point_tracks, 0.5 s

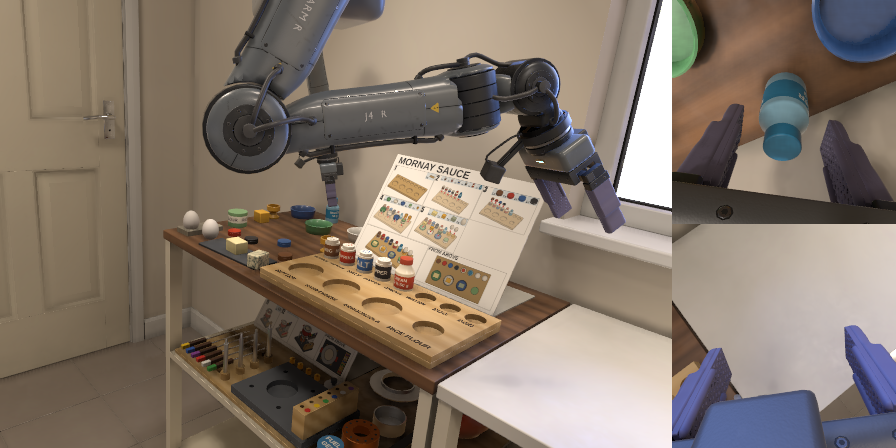R 355 -15 741, 54 78 32, 26 20 -94, 94. L -13 -76 1647, 11 95 28, -6 -28 96, 63. Base. Camera 453, 9 -96 -27
0: (549.8, 142.4, 0.703)
1: (557.3, 205.4, 0.795)
2: (614.5, 220.3, 0.687)
10: (326.4, 161.6, 1.613)
11: (330.3, 196.0, 1.686)
12: (331.6, 202.0, 1.607)
base: (0.000, 0.000, 0.000)

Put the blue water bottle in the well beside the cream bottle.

0: (549.7, 142.4, 0.703)
1: (557.1, 205.3, 0.795)
2: (614.3, 220.2, 0.688)
10: (326.7, 172.8, 1.622)
11: (330.8, 207.5, 1.682)
12: (331.6, 211.8, 1.630)
